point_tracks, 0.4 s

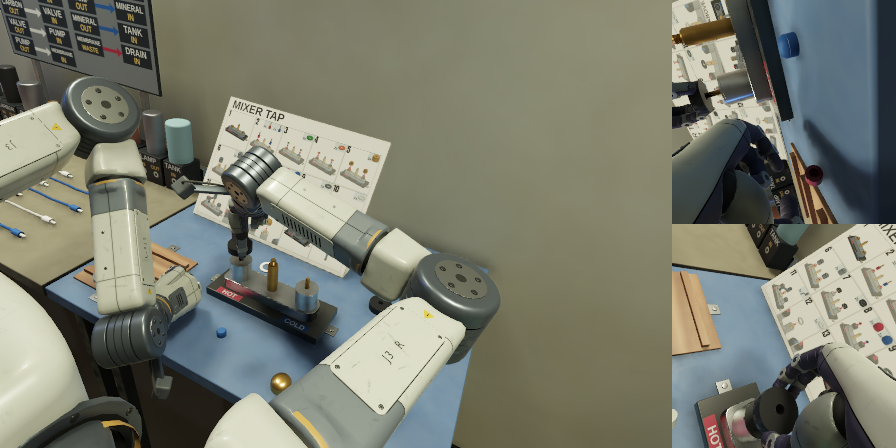R -185 37 752, -12 84 53, -25 -55 80, 37, tips 14 20 124, 24 72 125, 6 71 125, -10 43 57, -22 41 51. L -325 132 728, -67 -1 74, -71 30 -63, 14, tips 18 -26 107, 18 -67 108, 6 -43 74, -10 -40 66, -22 -39 60. Base. Camera 576, 12 -84 -53
0: (239.4, 187.8, 0.688)
1: (240.8, 251.0, 0.729)
2: (239.2, 233.9, 0.774)
3: (0.014, 0.020, 0.124)
4: (0.024, 0.072, 0.125)
5: (0.006, 0.071, 0.125)
6: (-0.010, 0.043, 0.057)
7: (-0.022, 0.041, 0.051)
10: (187.2, 303.3, 0.639)
11: (153.9, 296.6, 0.717)
12: (171.8, 289.2, 0.739)
13: (0.018, -0.026, 0.107)
14: (0.018, -0.067, 0.108)
15: (0.006, -0.043, 0.074)
16: (-0.010, -0.040, 0.066)
17: (-0.022, -0.039, 0.060)
base: (0.000, 0.000, 0.000)

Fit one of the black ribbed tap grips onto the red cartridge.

0: (239.5, 200.0, 0.700)
1: (240.8, 258.9, 0.748)
2: (239.7, 246.0, 0.782)
3: (0.017, 0.053, 0.113)
4: (0.022, 0.054, 0.120)
5: (0.006, 0.054, 0.119)
6: (-0.010, 0.043, 0.056)
7: (-0.021, 0.042, 0.051)
10: (187.2, 303.4, 0.639)
11: (153.9, 296.7, 0.717)
12: (171.8, 289.2, 0.739)
17: (-0.021, -0.039, 0.060)
